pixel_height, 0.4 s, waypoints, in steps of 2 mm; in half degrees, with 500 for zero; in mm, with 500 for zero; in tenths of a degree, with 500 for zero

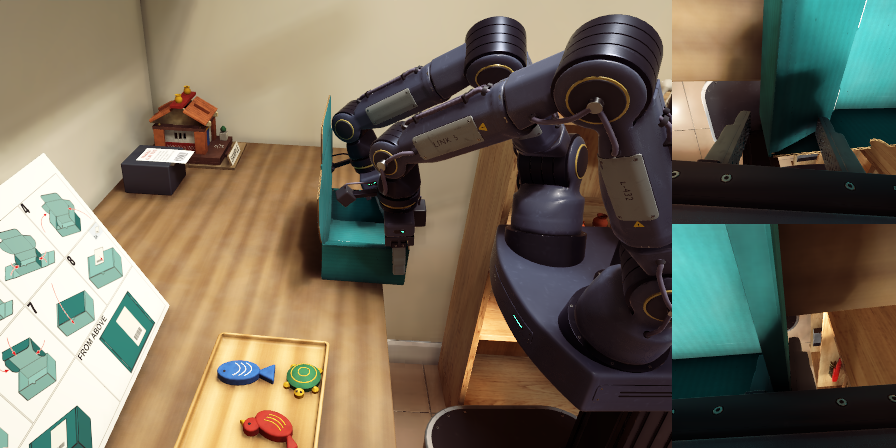R 142 540 1018, 40 91 -2, 6 0 100, 9. L 137 504 804, 13 97 23, 4 -24 97, 63. Base. Camera 1393, 3 49 87, 100 -5 0

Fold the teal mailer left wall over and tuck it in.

R387214427500499499491 L396264433475502485479 B500500500
